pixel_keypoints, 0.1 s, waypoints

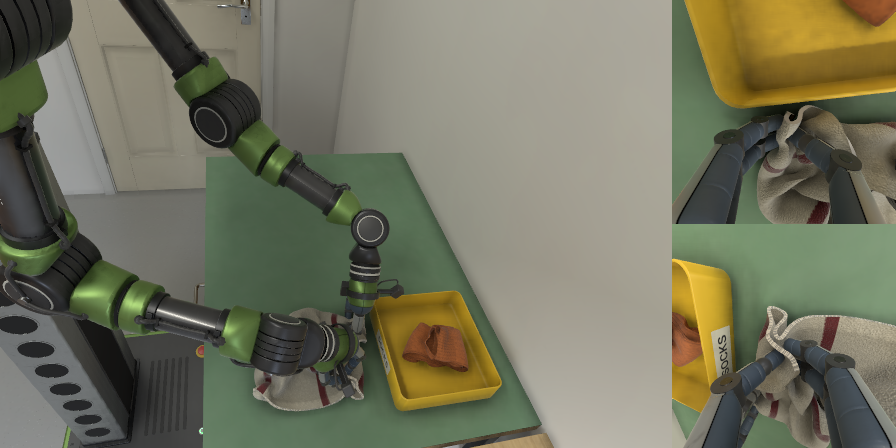R 14 283 820, 16 61 78, -90 42 -14, 0, tips 0 -8 146, 12 8 148, -12 8 148. L 38 214 927, -11 71 70, -2 70 -71, 2, tips 0 10 145, 12 -8 148, -12 -9 147. Base. Camera 1664, 12 -70 -70

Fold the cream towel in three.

R497678490513709492501718491t500504499i500496499m500496499 L526591491517645495517636490t500468480i500528484m500525486 B500500500
